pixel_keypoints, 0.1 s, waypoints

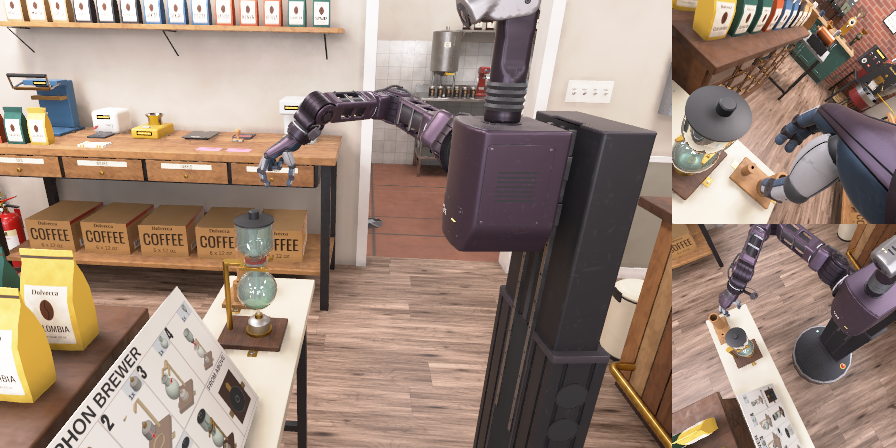R -142 -103 1118, -2 93 36, -100 -1 -3, 39, tips 12 14 104, 20 65 106, 5 65 105, -8 34 55, -18 33 50. Base. Camera 706, 2 -93 -37

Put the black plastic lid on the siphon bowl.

done
